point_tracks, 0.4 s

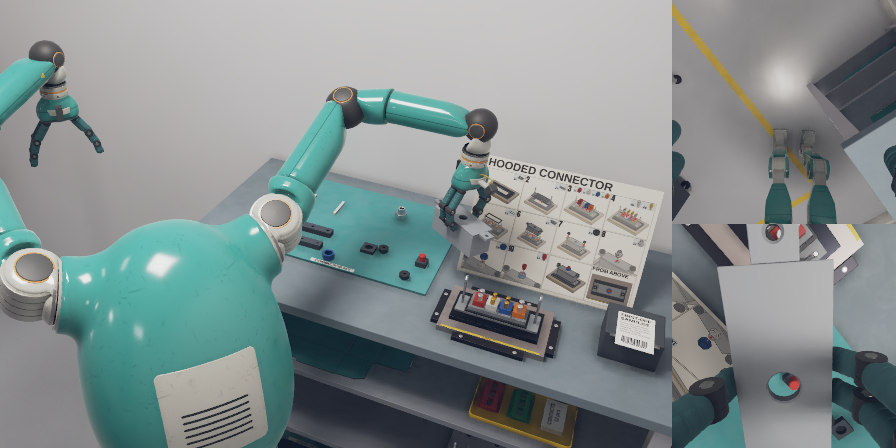R 291 -11 1543, -5 84 55, -87 23 -44, 51, tips 0 -34 145, 12 34 147, -12 34 147. L -640 -169 1598, -4 84 55, 89 -22 40, 126, tips 0 75 145, 12 -74 147, -12 -74 147. Base. Camera 1031, 4 -84 -55
0: (470.6, 172.2, 1.478)
1: (474.1, 214.6, 1.559)
2: (449.8, 221.6, 1.528)
3: (0.000, -0.034, 0.145)
4: (0.012, 0.034, 0.147)
5: (-0.012, 0.034, 0.147)
10: (55.9, 104.9, 1.533)
11: (97.2, 146.5, 1.628)
12: (32.6, 157.7, 1.569)
13: (0.000, 0.075, 0.145)
14: (0.012, -0.074, 0.147)
15: (-0.012, -0.074, 0.147)
base: (0.000, 0.000, 0.000)

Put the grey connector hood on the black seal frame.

0: (494.5, 185.7, 1.432)
1: (491.3, 228.0, 1.514)
2: (477.5, 237.2, 1.479)
3: (0.000, -0.006, 0.136)
4: (0.012, 0.012, 0.141)
5: (-0.012, 0.011, 0.141)
10: (55.7, 104.9, 1.533)
11: (97.1, 146.5, 1.628)
12: (32.5, 157.7, 1.569)
